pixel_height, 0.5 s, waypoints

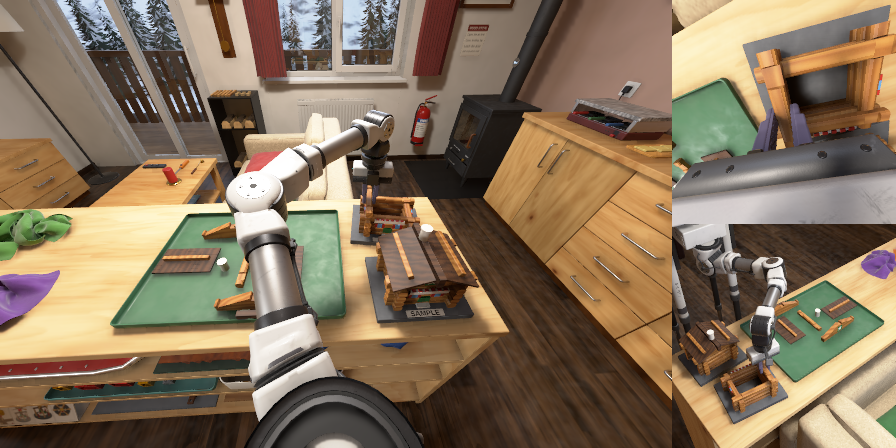R 105 417 581, 0 100 0, 100 0 -9, 19. Base. Camera 529, 0 67 74, 100 0 0

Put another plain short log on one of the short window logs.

R367203095500502501492 B500500500
